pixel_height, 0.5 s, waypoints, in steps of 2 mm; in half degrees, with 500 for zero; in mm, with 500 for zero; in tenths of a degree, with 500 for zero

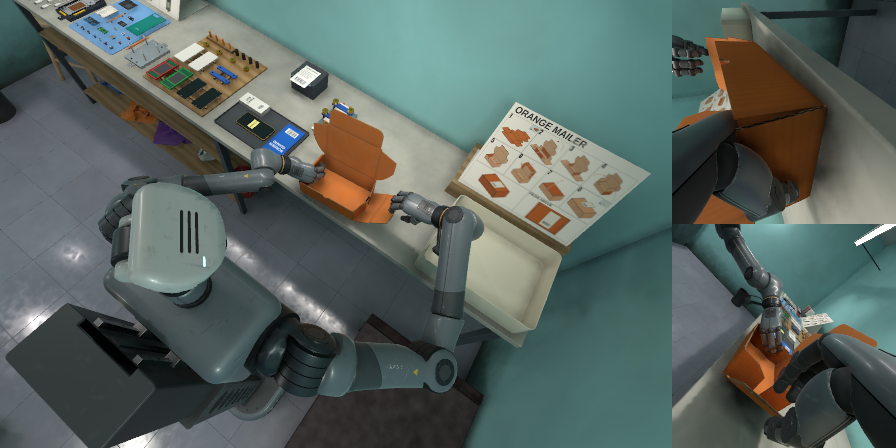R 277 828 452, -18 93 33, -78 -34 53, 25, tips 17 26 124, 25 67 124, 6 68 125, -14 68 121. L 14 940 678, 44 58 69, -85 2 53, 4, tips 17 -37 123, 24 -58 124, 6 -58 123, -13 -56 120. Base. Camera 1775, 9 89 44, 100 -10 0

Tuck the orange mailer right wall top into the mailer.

R398212473500500500499t500500500i500500500m500500500r500500500 L314170413508500509496t501481493i499513495m500502500r500501500 B500500500
